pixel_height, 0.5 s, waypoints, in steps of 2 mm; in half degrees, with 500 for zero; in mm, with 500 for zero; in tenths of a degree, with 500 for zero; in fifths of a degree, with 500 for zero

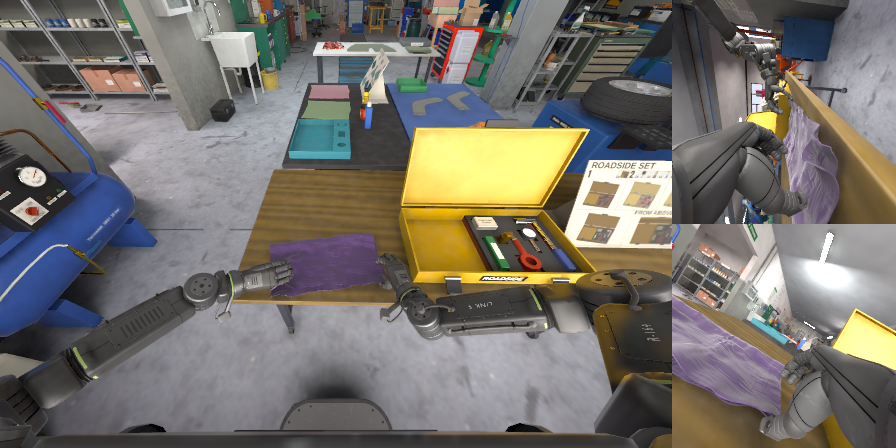R 134 588 343, -25 83 50, -7 -53 85, 51, tips 13 7 104, 18 71 105, 3 71 105, -11 71 102, -23 73 92. L -161 577 328, 29 68 67, -95 31 9, 50, tips 13 -8 104, 18 -71 105, 3 -70 106, -11 -71 102, -24 -72 92. Base. Head 0 48. Camera 1422, 0 74 67, 100 0 0

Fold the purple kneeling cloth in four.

R392275423496495496500t500500500i500499500m501500500r500499500l500500500 L281284422500500500501t500500500i500499500m501500500r499500500l500500500
